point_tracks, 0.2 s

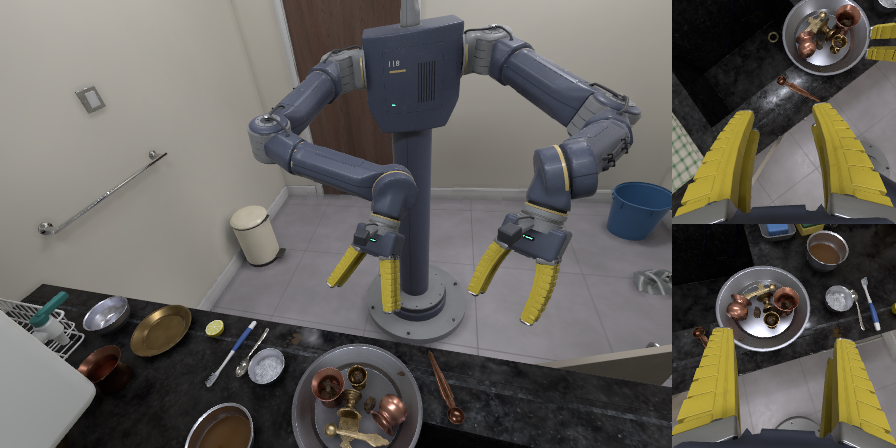R 52 157 676, -28 96 6, -79 -27 55, 110. L 290 140 565, -26 93 27, -65 -37 66, 71. Camera 717, -16 -78 -61
0: (376.3, 243.3, 0.668)
1: (387.2, 311.1, 0.640)
2: (335.1, 286.4, 0.712)
10: (530.0, 240.2, 0.533)
11: (476.4, 289.5, 0.595)
12: (528.1, 317.6, 0.535)

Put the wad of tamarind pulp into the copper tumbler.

done
